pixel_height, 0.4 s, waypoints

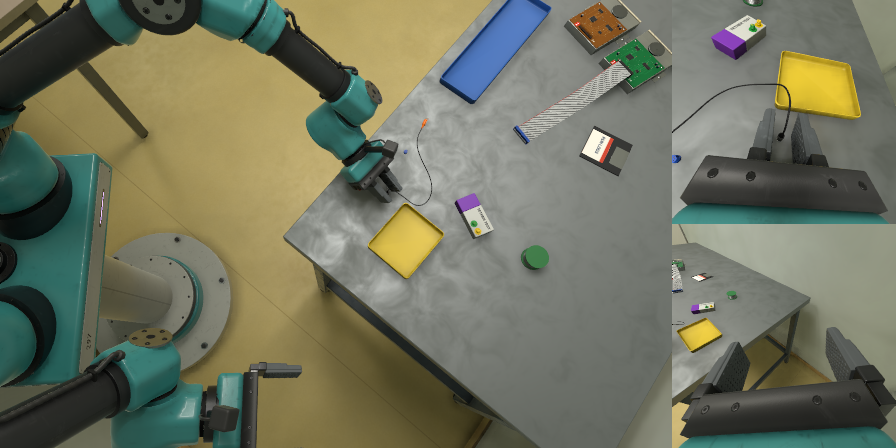R -57 649 -85, 97 25 0, 6 -25 -97, 94. L 118 862 318, 65 49 -58, -67 0 -74, 24. Camera 893, 1 96 28, 100 -1 0

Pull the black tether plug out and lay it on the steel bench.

L388190033500500499489
